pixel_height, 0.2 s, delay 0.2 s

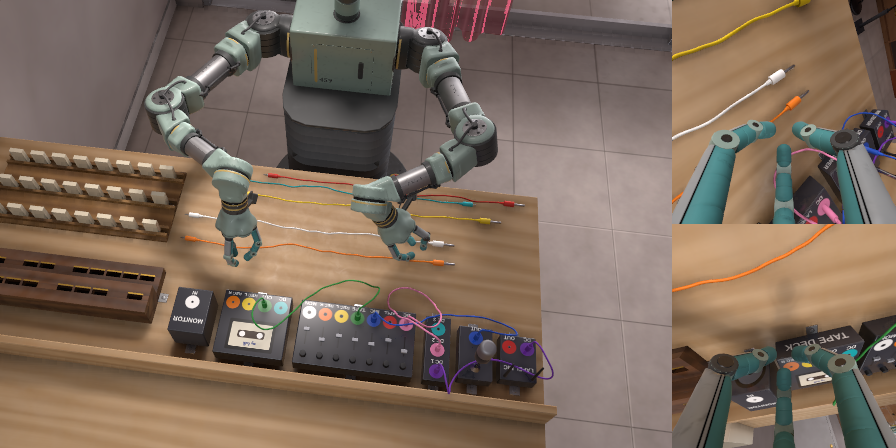R -217 1407 711, -3 93 -36, 64 -26 -72, 21, tips 0 -18 146, 17 9 147, -16 9 147. L 216 1432 751, 53 85 -7, 84 -53 -11, 23, tips 0 20 147, 17 -10 146, -17 -10 146. Base. Camera 1511, 1 87 50, 100 -1 0

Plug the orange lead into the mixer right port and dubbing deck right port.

R223240091535460537499t500500501i500500500m500499500 L414246078500499500501t500501500i500501500m500500500 B500500500
